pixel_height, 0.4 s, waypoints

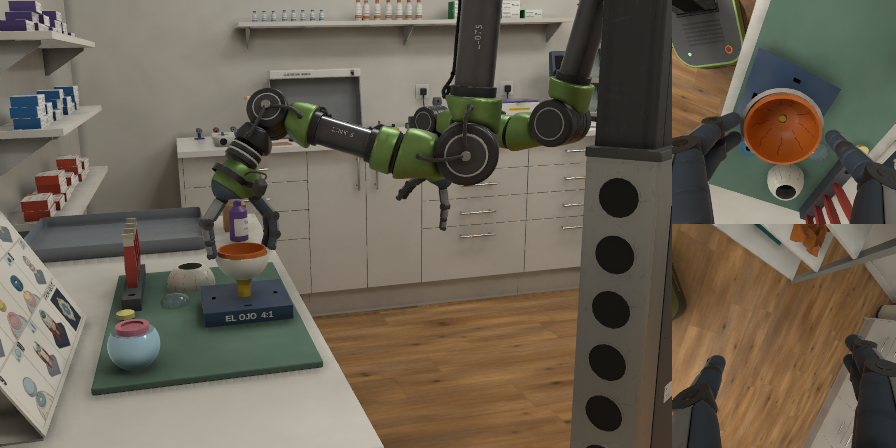R 217 389 1767, -30 91 30, -64 -42 64, 126, tips 0 -75 146, 12 74 147, -12 74 147. L -175 316 1175, 0 100 0, -84 0 -55, 92, tips 0 55 145, 12 -55 146, -12 -54 146. Base. Camera 448, -1 23 97, 100 2 0

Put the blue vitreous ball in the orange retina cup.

R422208059i500500500m500500500 L220234163500496500496t500499500i500501500m500501500 B500500500
